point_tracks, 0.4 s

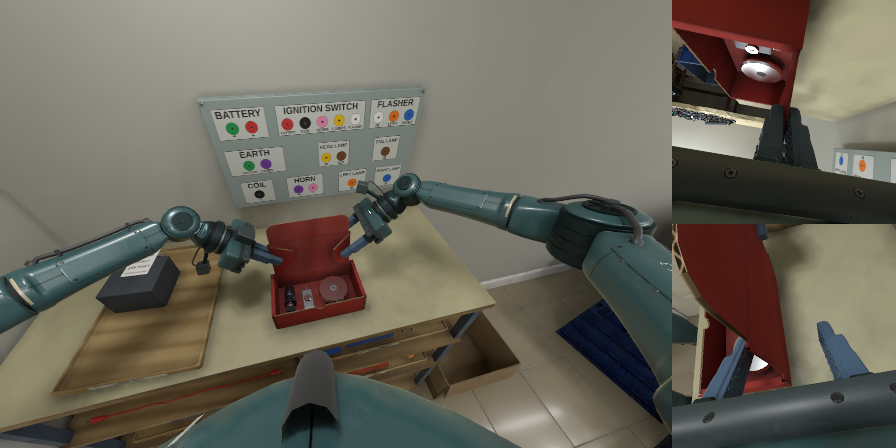R 16 47 594, -74 61 28, -24 -64 73, 65. L -143 83 554, 75 39 53, -17 -65 74, 5. Base. Camera 554, 0 -75 -66
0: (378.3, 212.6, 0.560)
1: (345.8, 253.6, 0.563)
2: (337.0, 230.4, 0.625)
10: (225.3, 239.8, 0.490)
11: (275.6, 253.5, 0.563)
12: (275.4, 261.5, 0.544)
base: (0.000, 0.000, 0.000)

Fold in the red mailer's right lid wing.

0: (378.4, 213.0, 0.559)
1: (343.8, 248.5, 0.576)
2: (339.0, 236.8, 0.607)
10: (225.6, 239.9, 0.490)
11: (275.9, 254.3, 0.561)
12: (275.8, 260.8, 0.546)
